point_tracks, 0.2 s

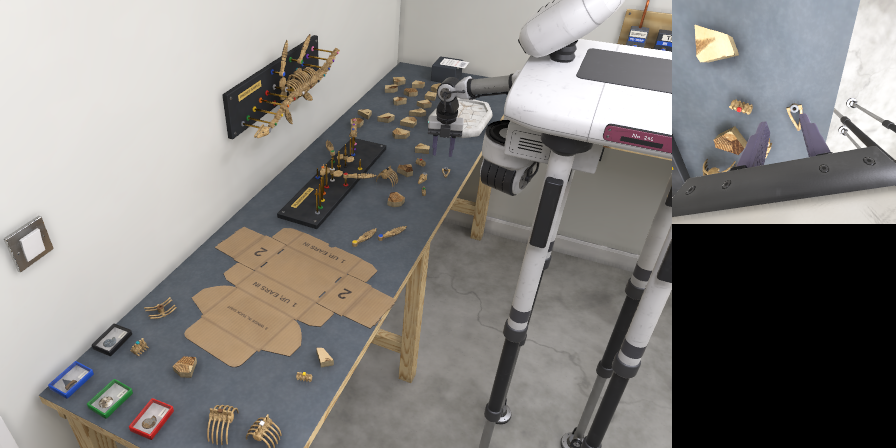R 360 -244 1983, 1 80 59, 98 10 -15, 42. Base. Camera 1062, -1 -80 -60
0: (445.4, 118.5, 1.912)
1: (432.4, 150.1, 1.988)
2: (451.0, 151.6, 1.979)
base: (0.000, 0.000, 0.000)

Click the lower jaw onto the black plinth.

0: (450.7, 123.2, 1.918)
1: (437.7, 154.5, 1.994)
2: (456.3, 156.0, 1.984)
